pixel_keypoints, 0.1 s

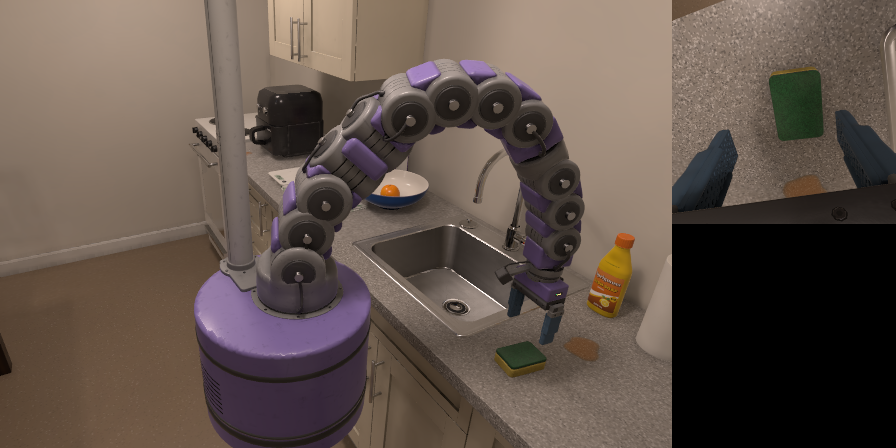R 412 213 998, -2 90 45, -37 -42 83, 86. Base. Camera 1674, 2 -89 -45

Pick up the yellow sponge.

R692587524699679524666634523 B500500500
